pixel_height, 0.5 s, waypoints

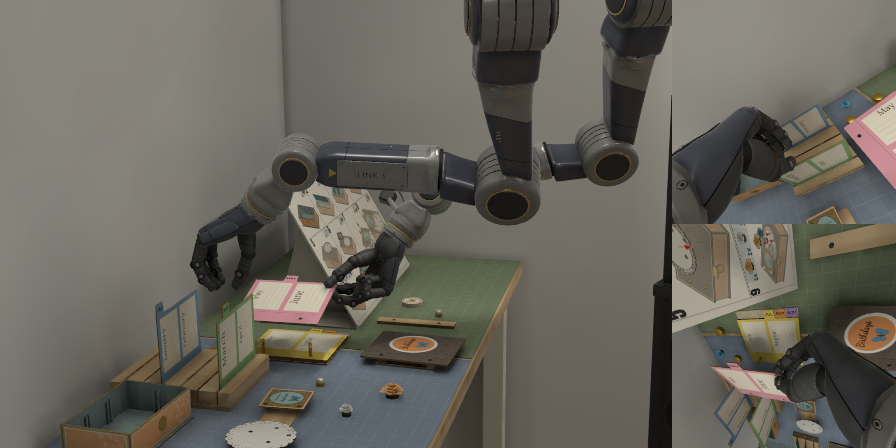R -20 566 1833, -90 20 -40, 13 97 19, 0, tips 14 40 123, 24 51 125, 6 52 124, -10 43 56, -22 42 51. L -177 492 1646, -5 99 12, 95 9 -28, 13, tips 15 -33 125, 21 -61 125, 5 -61 125, -12 -62 121, -27 -63 109. Base. Camera 678, -1 24 97, 100 2 0

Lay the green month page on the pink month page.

R338298081495502494500t502517493i498491496m499493496r500500500l500500500 L227278186500500500501t500500500m500500500r500500500l500501500 B500500500
